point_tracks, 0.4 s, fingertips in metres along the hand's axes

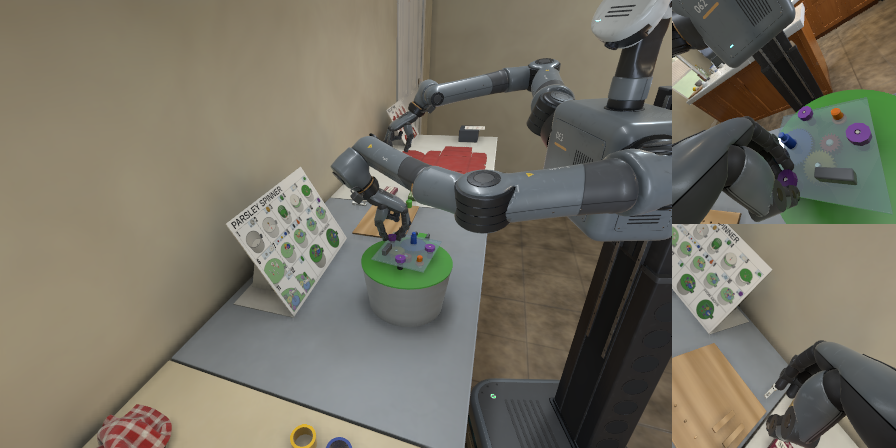R 237 -281 1358, 8 88 46, -99 3 12, 31, tips 17 23 123, 26 70 125, 6 70 125, -13 40 66. L 150 30 968, 7 88 47, -99 12 -6, 17, tips 17 -29 123, 25 -62 124, 6 -62 124, -14 -42 57. Base. Camera 662, -7 -88 -47
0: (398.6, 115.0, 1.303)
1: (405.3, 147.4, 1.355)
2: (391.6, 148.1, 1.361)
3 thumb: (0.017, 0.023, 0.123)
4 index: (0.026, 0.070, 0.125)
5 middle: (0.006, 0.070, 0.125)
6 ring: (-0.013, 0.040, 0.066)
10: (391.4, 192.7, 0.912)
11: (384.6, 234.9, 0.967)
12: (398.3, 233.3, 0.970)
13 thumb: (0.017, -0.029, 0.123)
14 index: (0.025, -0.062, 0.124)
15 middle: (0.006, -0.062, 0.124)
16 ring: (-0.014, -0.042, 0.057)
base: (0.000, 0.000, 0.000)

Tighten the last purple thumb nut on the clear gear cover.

0: (398.7, 115.0, 1.302)
1: (405.4, 147.4, 1.355)
2: (391.8, 148.1, 1.361)
5 middle: (0.006, 0.070, 0.124)
10: (391.9, 192.4, 0.912)
11: (383.9, 234.8, 0.967)
12: (399.6, 233.3, 0.968)
13 thumb: (0.017, -0.025, 0.123)
14 index: (0.025, -0.065, 0.124)
15 middle: (0.006, -0.065, 0.124)
16 ring: (-0.013, -0.042, 0.057)
